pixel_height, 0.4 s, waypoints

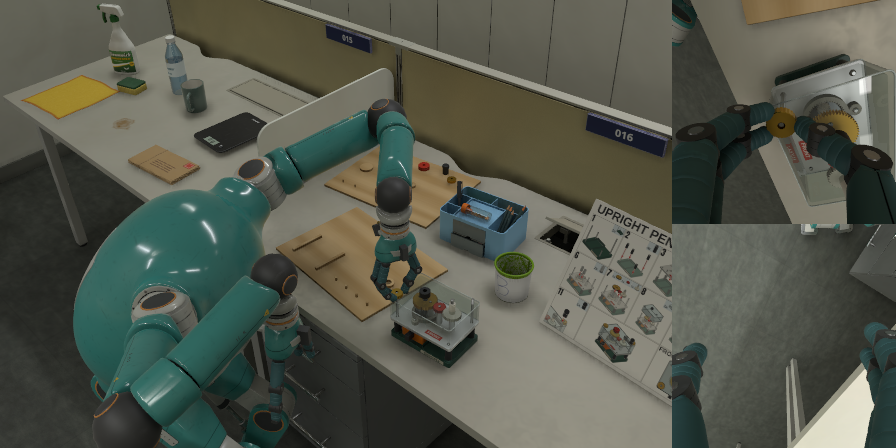R -146 970 874, 0 100 0, 28 0 96, 126, tips 0 -75 146, 12 74 147, -12 74 147. L 57 1063 1197, 1 100 -7, 91 2 42, 16, tips 0 17 145, 12 -16 146, -12 -17 147. Base. Camera 1196, -4 59 81, 100 7 0

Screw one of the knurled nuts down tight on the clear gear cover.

R290380225 L397289133500604499485t500485494i500511496m500513495 B500500500
